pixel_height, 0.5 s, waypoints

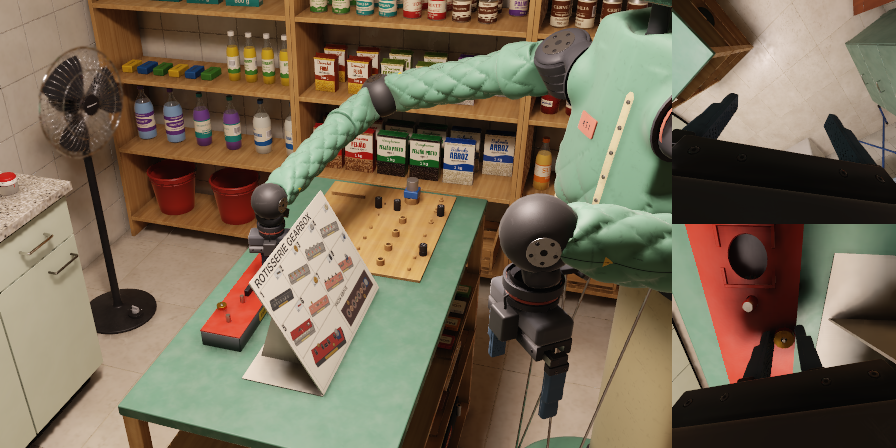R -184 1076 1613, 0 100 1, 100 0 -7, 28. L 215 649 729, 0 100 0, 33 0 -94, 110. Base. Camera 1135, -1 50 86, 100 3 0

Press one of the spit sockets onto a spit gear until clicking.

R273264082500499500504 L520375486500500500500 B500500500
